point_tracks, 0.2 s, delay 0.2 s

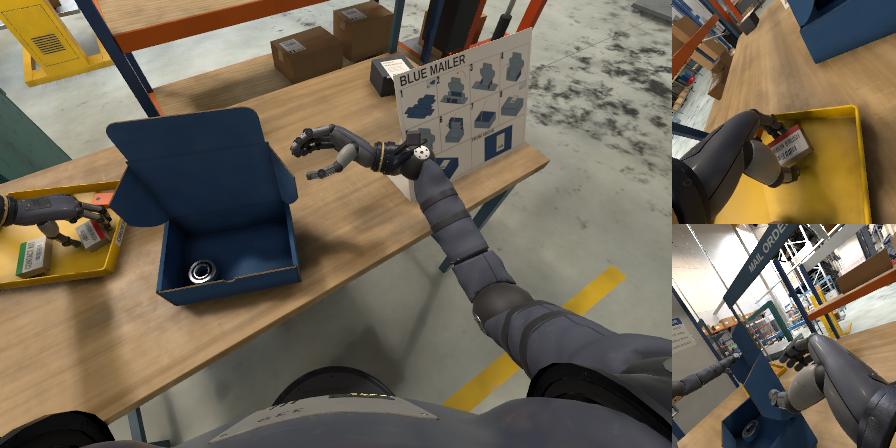R -60 -122 567, -87 49 -9, -49 -86 13, 45, tips 15 17 124, 21 77 125, 4 77 125, -12 77 121, -27 80 109. L -576 24 682, 0 54 84, -74 57 -37, 54, tips 16 -17 125, 22 -85 126, 3 -86 127, -10 -40 66, -22 -39 59. Base. Head -5 57. Camera 1427, 0 -54 -84
0: (357.6, 131.8, 0.578)
1: (312.2, 174.2, 0.563)
2: (296.1, 146.3, 0.571)
3: (0.015, 0.017, 0.124)
4: (0.021, 0.077, 0.125)
5: (0.004, 0.077, 0.125)
6: (-0.012, 0.077, 0.121)
7: (-0.027, 0.080, 0.109)
10: (44.5, 202.3, 0.581)
11: (70.6, 242.9, 0.668)
12: (103.8, 224.4, 0.695)
13: (0.016, -0.017, 0.125)
14: (0.022, -0.085, 0.126)
15: (0.003, -0.086, 0.127)
16: (-0.010, -0.040, 0.066)
17: (-0.022, -0.039, 0.059)
base: (0.000, 0.000, 0.000)
head: (-0.087, 0.997)

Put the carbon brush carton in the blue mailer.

0: (357.5, 131.8, 0.578)
1: (312.1, 174.1, 0.563)
2: (296.1, 146.3, 0.571)
10: (44.6, 202.3, 0.581)
11: (77.0, 239.3, 0.673)
12: (97.8, 227.7, 0.690)
13: (0.019, -0.034, 0.124)
14: (0.022, -0.076, 0.127)
15: (0.003, -0.078, 0.127)
